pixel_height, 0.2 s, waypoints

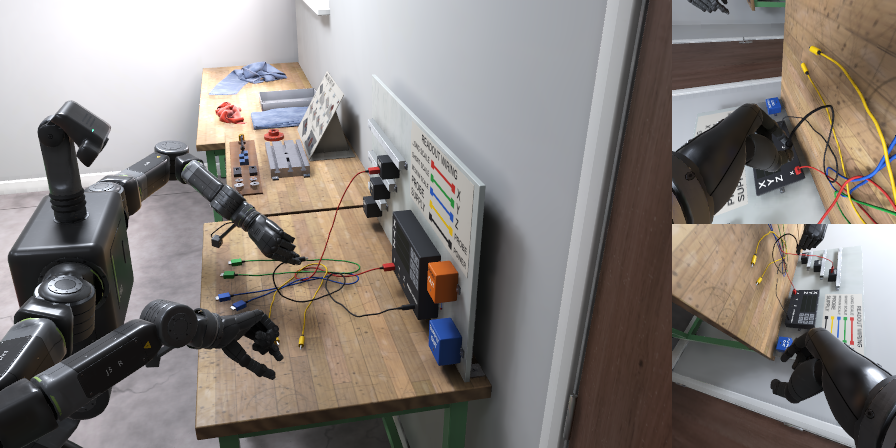R -134 716 893, 70 70 -13, 19 0 98, 19, tips 15 23 124, 15 71 126, 7 44 74, -10 41 66, -21 39 59. L -127 786 1392, 76 62 20, -25 0 97, 1, tips 13 -35 125, 16 -57 126, 7 -45 63, -10 -43 56, -22 -42 51. Base. Camera 908, -1 44 90, 100 3 0

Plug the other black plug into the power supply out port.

R271362193500500500499t500501500m500500499r500500500l500500500 L294258122500500500499t502487496i502514495m500500500r500500500l500500500 B502491500
